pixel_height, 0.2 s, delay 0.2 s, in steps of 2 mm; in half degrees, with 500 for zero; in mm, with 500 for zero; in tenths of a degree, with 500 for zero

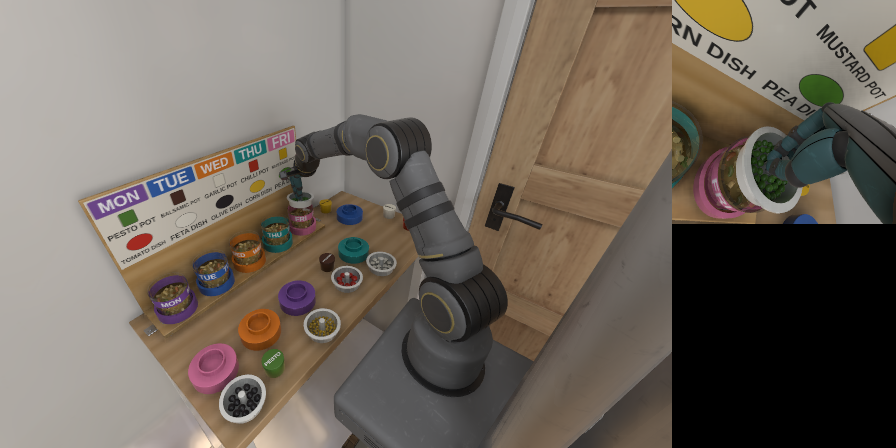R -124 471 820, 0 100 0, -43 0 90, 0, tips 13 32 104, 17 40 104, 3 50 106. Base. Camera 1486, -1 58 82, 100 2 0

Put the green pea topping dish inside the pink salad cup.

R297195506503501500499t501512496i500495498m501492497 B500500500
